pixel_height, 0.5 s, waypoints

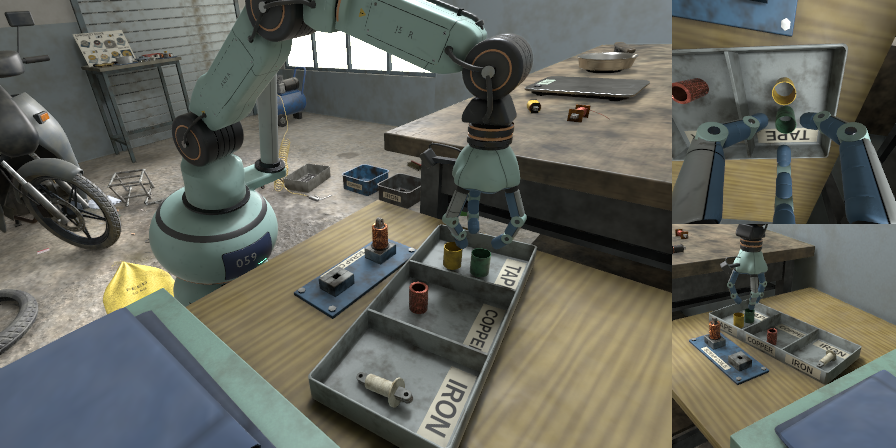R 200 332 541, -1 100 0, 91 1 40, 43, tips 0 -29 147, 26 15 147, -25 15 147. Base. Camera 407, -4 48 88, 100 8 0

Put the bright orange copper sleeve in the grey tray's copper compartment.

R415206113500511500500t500499499i500500500m500500500 B500500500
